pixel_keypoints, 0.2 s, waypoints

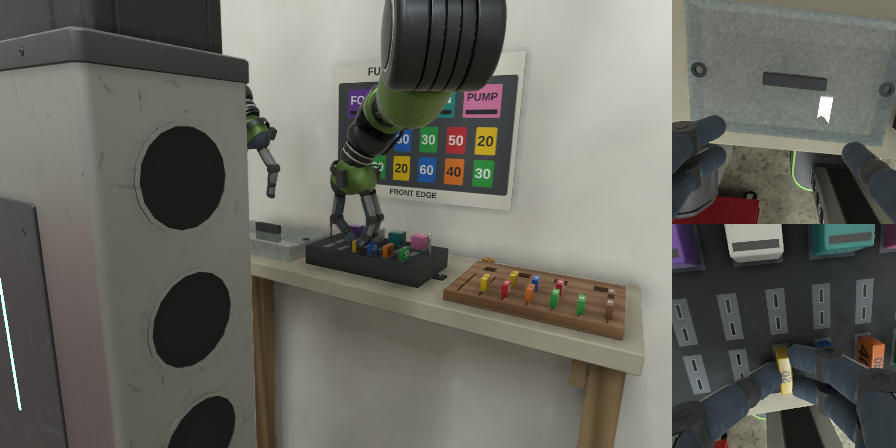R 41 28 833, 9 98 16, 83 2 -56, 2, tips 0 -9 143, 12 10 146, -12 10 146. L -179 -77 949, 0 97 25, 84 14 -53, 80, tips 0 50 145, 12 -48 147, -12 -48 147. Base. Camera 1118, 1 -98 -22

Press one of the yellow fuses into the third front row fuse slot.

R515426499514520501526520497t500498500i500502500m500502500 L414362500435449498399442502t500500501i500500500m500500500 B500500500
